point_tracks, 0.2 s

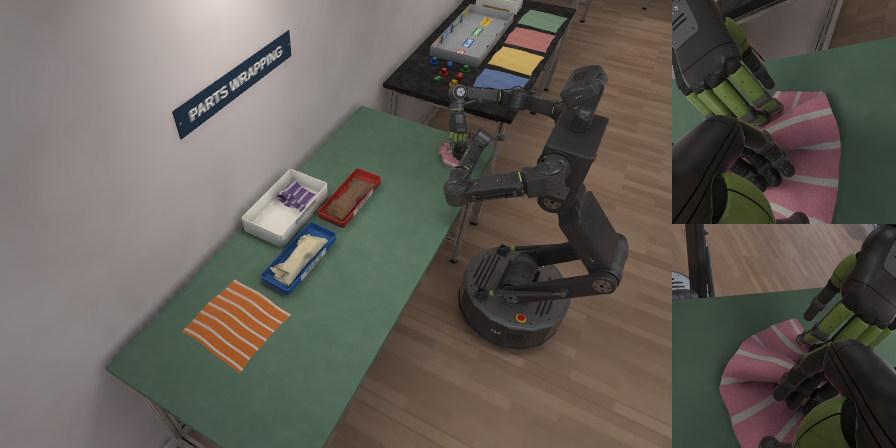R 565 -379 2225, 1 68 74, 5 73 -68, 31, tips 15 24 124, 21 70 125, 4 70 125, -13 70 121, -28 73 109. L 574 -285 2138, 1 69 73, 23 71 -67, 31, tips 15 -24 124, 21 -70 125, 4 -69 125, -12 -71 122, -28 -73 109. Base. Camera 1407, -1 -69 -73
0: (462.1, 119.3, 2.137)
1: (455.9, 137.6, 2.243)
2: (458.5, 144.5, 2.208)
3: (0.015, 0.024, 0.124)
4: (0.021, 0.070, 0.125)
5: (0.004, 0.070, 0.125)
6: (-0.013, 0.070, 0.121)
7: (-0.028, 0.073, 0.109)
10: (469.4, 136.8, 2.051)
11: (466.6, 162.4, 2.121)
12: (461.9, 155.3, 2.155)
13: (0.015, -0.024, 0.124)
14: (0.021, -0.070, 0.125)
15: (0.004, -0.069, 0.125)
16: (-0.012, -0.071, 0.122)
17: (-0.028, -0.073, 0.109)
base: (0.000, 0.000, 0.000)

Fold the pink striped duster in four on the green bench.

0: (461.4, 121.1, 2.145)
1: (455.3, 139.2, 2.251)
2: (457.8, 146.1, 2.216)
7: (-0.028, 0.072, 0.109)
10: (469.2, 138.5, 2.056)
11: (466.5, 164.1, 2.126)
12: (461.8, 156.9, 2.161)
13: (0.015, -0.023, 0.124)
16: (-0.012, -0.070, 0.122)
17: (-0.027, -0.073, 0.109)
